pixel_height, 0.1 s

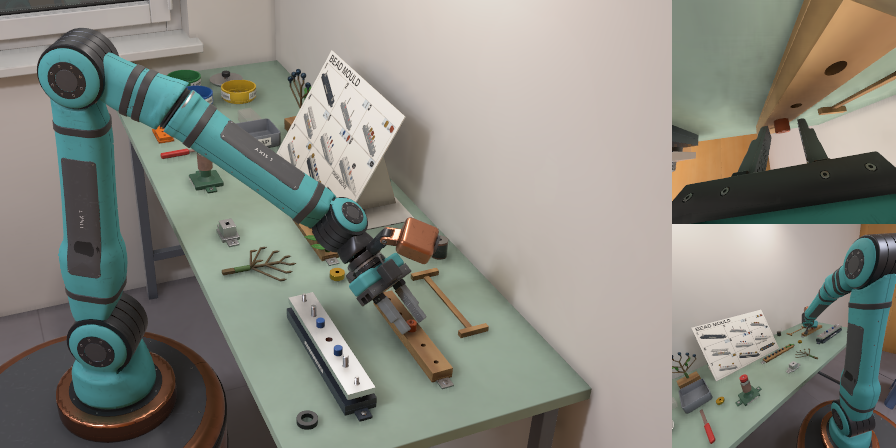R 152 1011 1312, 60 60 -53, 66 0 75, 38. Camera 1050, 1 52 85, 100 -1 0

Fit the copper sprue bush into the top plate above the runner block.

R410320039501500499462
